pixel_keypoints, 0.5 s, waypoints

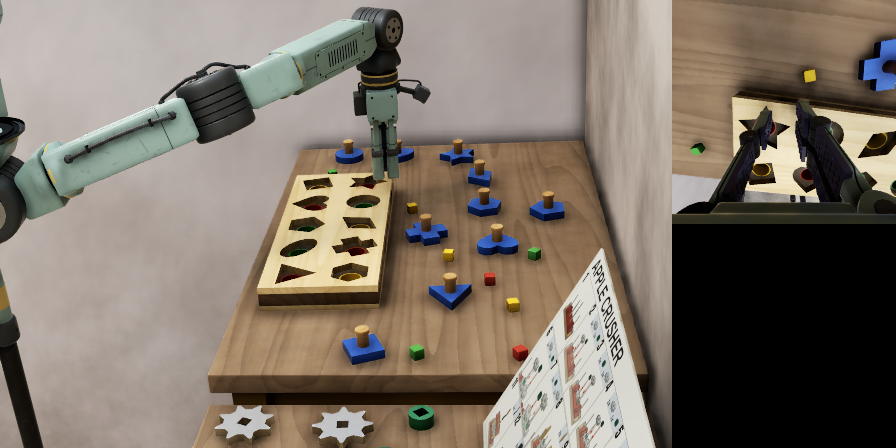R 86 -105 1860, 8 91 41, 4 41 -91, 27. Base. Camera 751, -8 -91 -41

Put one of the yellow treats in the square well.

R569336486568426487576440487
